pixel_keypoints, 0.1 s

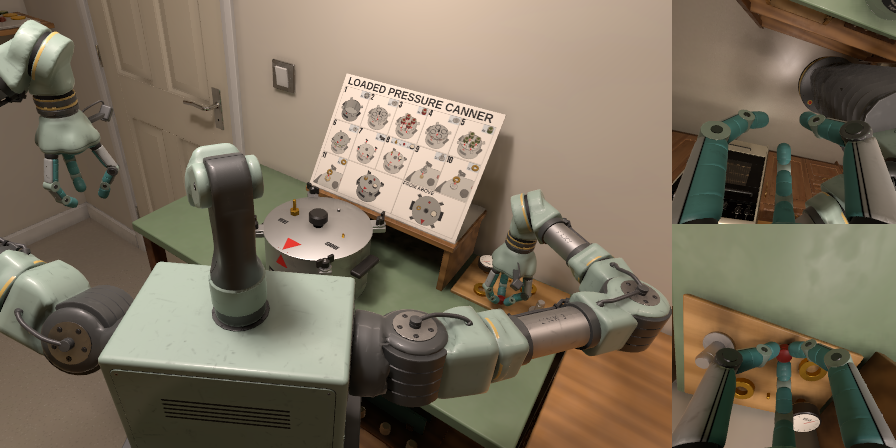R 383 169 1072, -4 82 57, -70 -43 57, 13, tips 0 -14 146, 12 7 145, -13 8 146. L -445 -57 824, -4 82 58, 99 -6 16, 41, tips 0 29 146, 25 -14 146, -25 -14 146. Base. Camera 771, 4 -82 -57

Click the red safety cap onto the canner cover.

R678521473668588478659582470t500511494i486491491m515492491 L230356500269449500229452499t500500500i500499500m500500500 B500500500
